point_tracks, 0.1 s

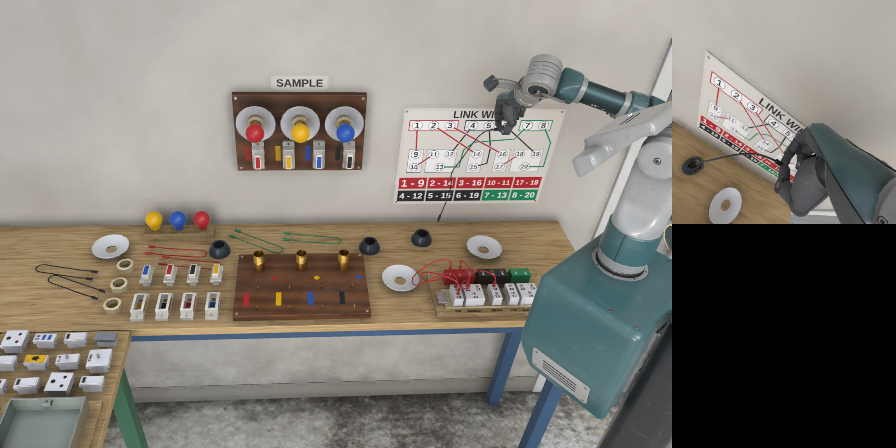R 402 -224 1439, -5 77 63, -7 -63 77, 0, tips 17 39 105, 19 53 107, 7 45 63, -10 43 56, -22 42 51. Base. Camera 1916, 3 -78 -63
0: (511.3, 85.8, 1.363)
1: (500.7, 133.2, 1.431)
2: (498.4, 129.0, 1.447)
3: (0.017, 0.039, 0.105)
4: (0.019, 0.053, 0.107)
5: (0.007, 0.045, 0.063)
6: (-0.010, 0.043, 0.056)
7: (-0.022, 0.042, 0.051)
base: (0.000, 0.000, 0.000)

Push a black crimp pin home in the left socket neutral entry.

0: (532.4, 90.7, 1.369)
1: (519.4, 137.6, 1.437)
2: (519.5, 133.6, 1.452)
3: (0.021, 0.062, 0.089)
4: (0.025, 0.030, 0.086)
5: (0.007, 0.045, 0.062)
6: (-0.011, 0.042, 0.056)
